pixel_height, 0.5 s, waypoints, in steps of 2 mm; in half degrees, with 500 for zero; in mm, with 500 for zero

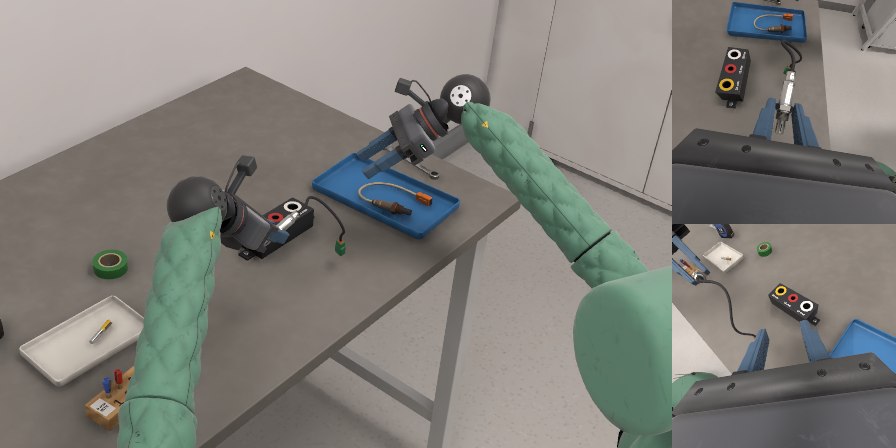R 106 975 1509, -79 60 -11, -15 -2 99, 45. L -53 991 1312, 53 63 57, 69 7 -72, 24. Camera 2000, 3 59 80, 100 -5 0

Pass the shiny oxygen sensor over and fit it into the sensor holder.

R343159531507457538500 L264203533540530477476
